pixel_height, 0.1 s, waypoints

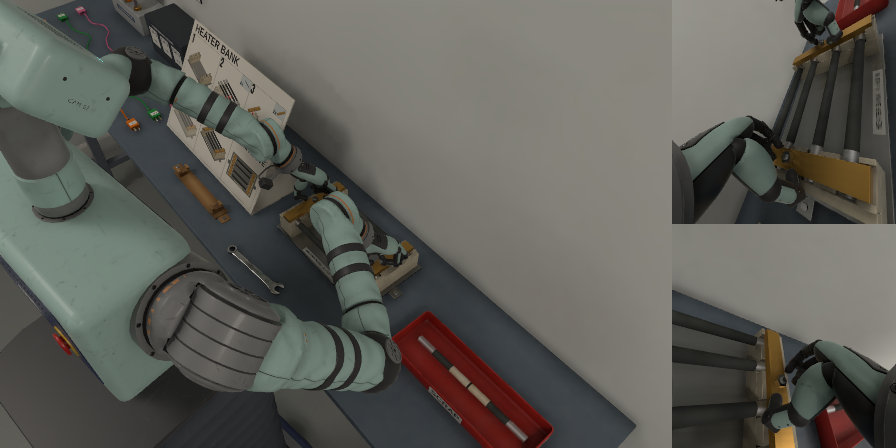R 84 954 679, 0 100 0, 100 0 1, 21, tips 14 16 90, 14 62 91, 5 37 61. L -60 953 863, 0 100 0, -100 0 -2, 20, tips 13 -17 90, 14 -63 91, 6 -37 62. Base. Camera 1011, -1 77 64, 100 1 0

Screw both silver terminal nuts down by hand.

R382263064500499500479t502519495i503479492m500500497 L314198064500500500480t502479493i503519492m500500497 B500500500
